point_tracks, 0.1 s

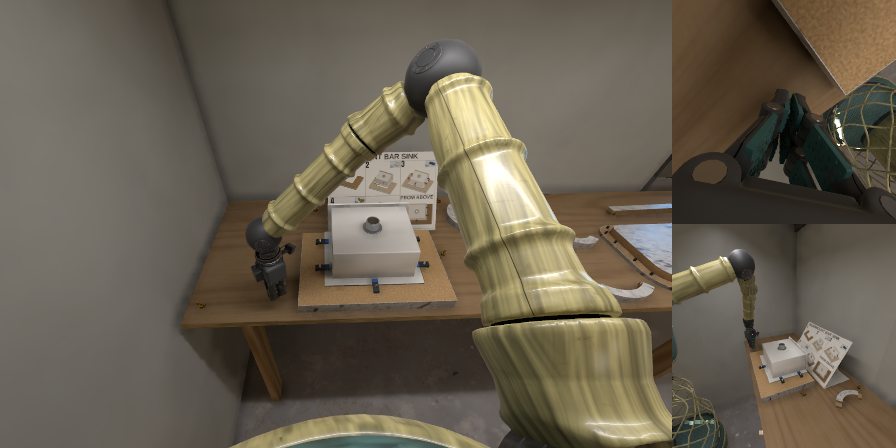R -174 197 839, -1 75 66, 56 55 -62, 3. Base. Head -19 41. Camera 1609, 0 -75 -66
0: (269.8, 263.5, 0.759)
1: (274.0, 287.7, 0.846)
2: (277.5, 293.1, 0.832)
base: (0.000, 0.000, 0.000)
head: (-0.329, 0.720)

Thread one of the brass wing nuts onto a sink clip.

0: (277.1, 256.8, 0.759)
1: (280.0, 282.9, 0.842)
2: (285.2, 285.9, 0.834)
